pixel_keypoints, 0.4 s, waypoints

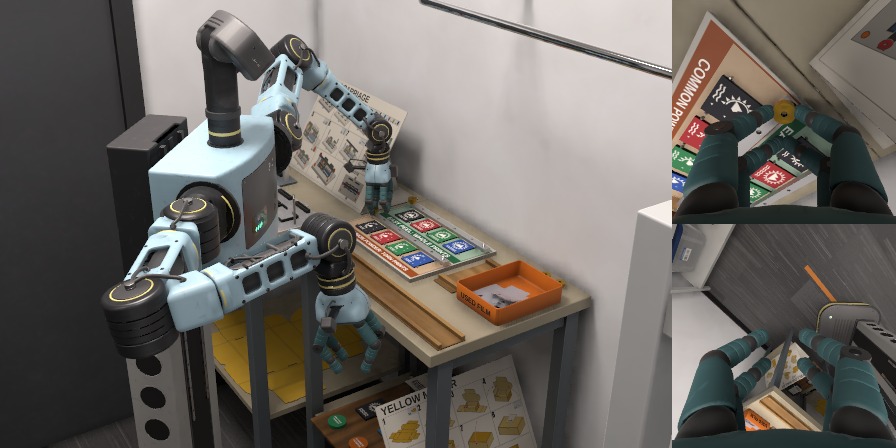R 29 219 1433, 19 90 39, -95 7 29, 30, tips 19 -23 131, 19 23 131, -19 23 131, -19 -23 131. L 117 -43 2330, 7 90 43, 28 -43 86, 17, tips 19 17 131, 19 -17 131, -19 -6 127, -19 5 127. Base. Camera 1018, -2 -90 -44

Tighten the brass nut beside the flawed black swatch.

R503603500533699499501700500t500500500i500501501m500500500r500499499 L538415495542477489533479501t500483493i500525489m500512494r500488494 B500500500
